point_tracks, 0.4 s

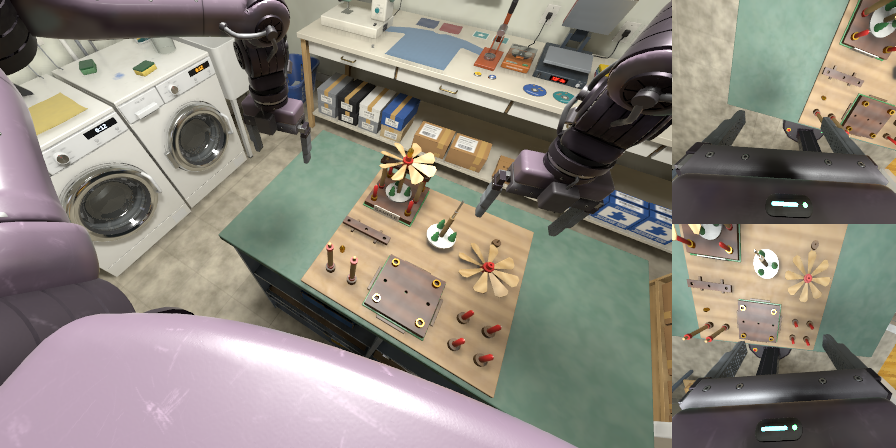R 314 -10 462, 0 55 83, 94 27 -18, 110. L -122 -166 607, 0 55 83, 95 27 -18, 110. Base. Head 19 56. Camera 736, 0 -55 -84
0: (566.4, 166.7, 0.362)
1: (477.4, 207.5, 0.474)
2: (557.8, 227.7, 0.450)
10: (270.6, 100.4, 0.507)
11: (307.8, 156.3, 0.595)
12: (255.8, 143.6, 0.619)
base: (0.000, 0.000, 0.000)
head: (0.336, 0.981)

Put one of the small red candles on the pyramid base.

0: (570.2, 168.5, 0.360)
1: (479.7, 208.9, 0.472)
2: (560.7, 229.4, 0.448)
10: (271.8, 100.3, 0.503)
11: (309.0, 156.5, 0.591)
12: (256.7, 143.6, 0.615)
base: (0.001, 0.047, 0.142)
